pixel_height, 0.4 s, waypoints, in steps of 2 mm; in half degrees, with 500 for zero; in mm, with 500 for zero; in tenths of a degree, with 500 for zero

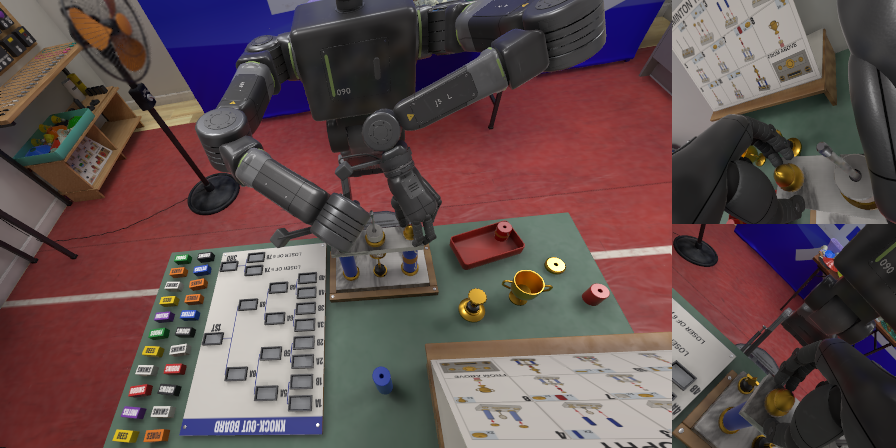R -95 572 381, 0 100 1, -17 -1 99, 38, tips 15 21 124, 24 73 125, 6 73 125, -10 40 61, -22 40 55. L 56 572 382, 0 100 0, -50 0 87, 39, tips 15 -20 124, 24 -74 125, 6 -73 126, -10 -41 60, -22 -40 54. Base. Camera 1641, -15 80 59, 98 18 0

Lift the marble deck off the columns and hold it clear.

R339236537500500500501t501499500i500500500m500501500r500500503l501499504 L410223547500500500499t500499500i500500500m500500500r500501506l501501505 B500500500
